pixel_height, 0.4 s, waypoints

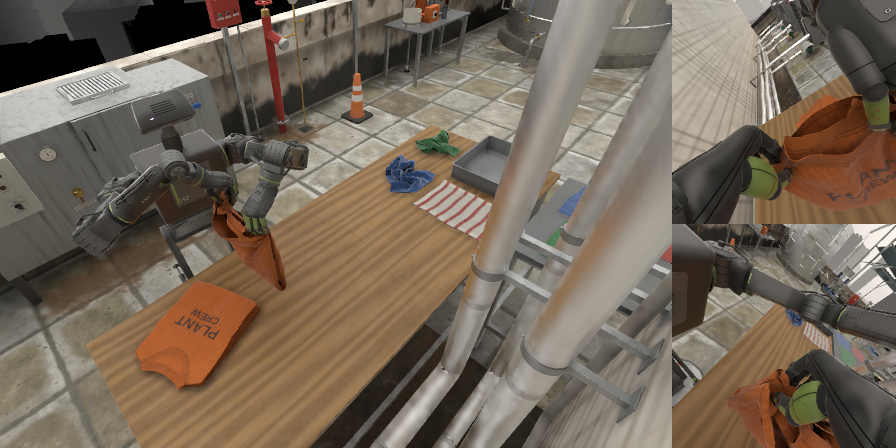R -383 735 903, 1 100 0, 71 -1 70, 4, tips 17 42 122, 21 62 126, 4 62 126, -13 57 123, -27 57 109. L -251 738 785, 0 100 0, 59 0 81, 1, tips 15 -43 122, 19 -60 126, 4 -58 125, -12 -53 122, -28 -54 110. Base. Camera 1113, -3 68 73, 100 4 0

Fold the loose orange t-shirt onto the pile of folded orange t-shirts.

R222200379500500500496t502522489i499483494m500490496r500497499l500500500 L258225375500500500499t503476488i501519492m501509496r500500500l500500500 B504384533
